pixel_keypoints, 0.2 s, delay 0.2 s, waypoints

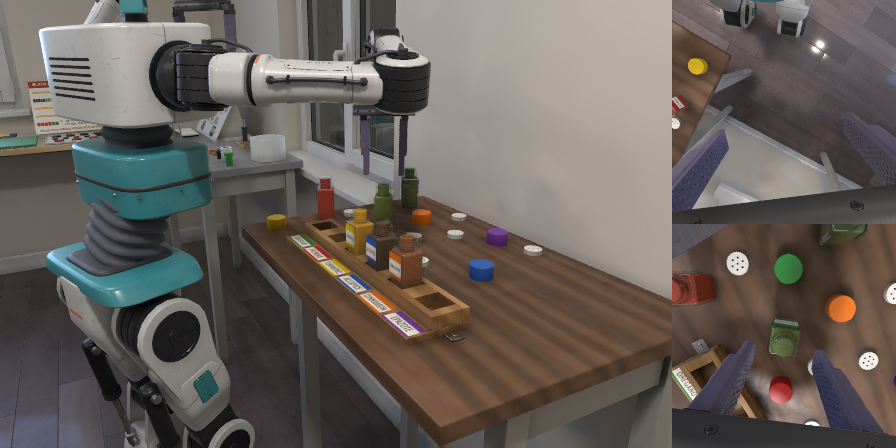R 104 -120 1180, 2 95 33, 99 4 -16, 64. L -307 -385 1299, 2 95 33, -90 -12 41, 128. Base. Camera 412, -2 -95 -33

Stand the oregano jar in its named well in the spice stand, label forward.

R547344504527425504566426504 L367179500 B500500500
